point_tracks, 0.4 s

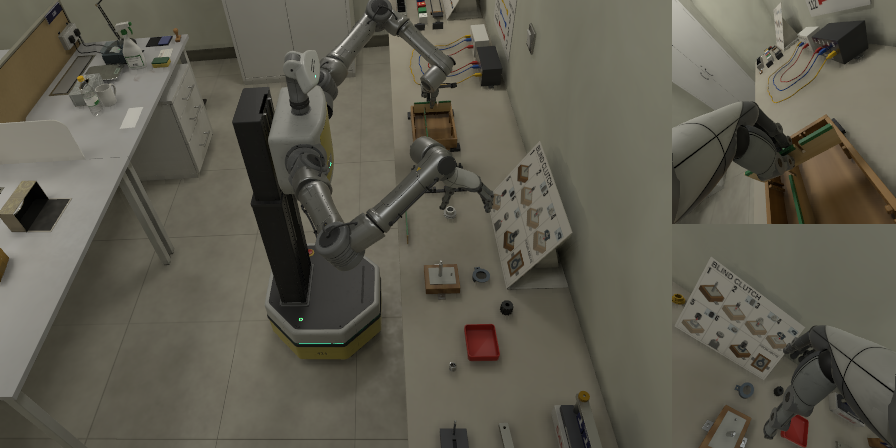R 369 -59 1530, 11 68 72, 99 -3 -12, 104, tips 9 -10 133, 25 112 135, 6 113 135, -11 113 131. L 408 -514 2279, 11 63 77, 2 77 -64, 1, tips 17 -40 134, 26 -56 136, 7 -58 135, -11 -47 60. Base. Camera 1445, -11 -68 -72
0: (466.2, 171.1, 1.443)
1: (441.4, 203.1, 1.538)
2: (485.4, 201.8, 1.523)
3: (0.009, -0.010, 0.133)
4: (0.025, 0.112, 0.135)
5: (0.006, 0.113, 0.135)
6: (-0.011, 0.113, 0.131)
10: (431.1, 79.3, 2.187)
11: (430.6, 104.4, 2.272)
12: (429.9, 101.4, 2.285)
13: (0.017, -0.040, 0.134)
14: (0.026, -0.056, 0.136)
15: (0.007, -0.058, 0.135)
16: (-0.011, -0.047, 0.060)
base: (0.000, 0.000, 0.000)

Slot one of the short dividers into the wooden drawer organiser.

0: (466.3, 171.1, 1.443)
1: (441.5, 203.2, 1.538)
2: (485.4, 201.9, 1.522)
5: (0.007, 0.113, 0.135)
10: (430.8, 81.8, 2.194)
11: (430.6, 106.4, 2.281)
12: (429.9, 103.5, 2.293)
13: (0.014, -0.051, 0.131)
14: (0.024, -0.050, 0.134)
15: (0.006, -0.054, 0.133)
16: (-0.011, -0.046, 0.061)
